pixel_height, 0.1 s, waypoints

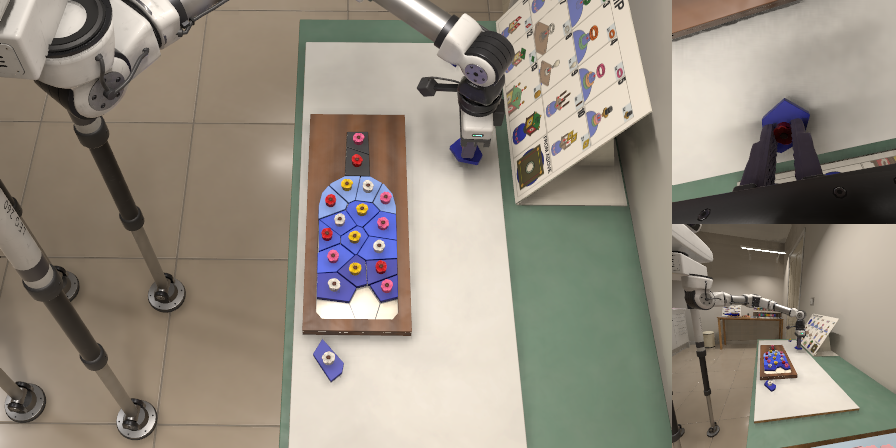R 222 1196 854, 0 100 0, 4 0 100, 16. Base. Camera 1246, 0 86 50, 100 0 0

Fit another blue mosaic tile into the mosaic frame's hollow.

R464142076500487500484 B500500500
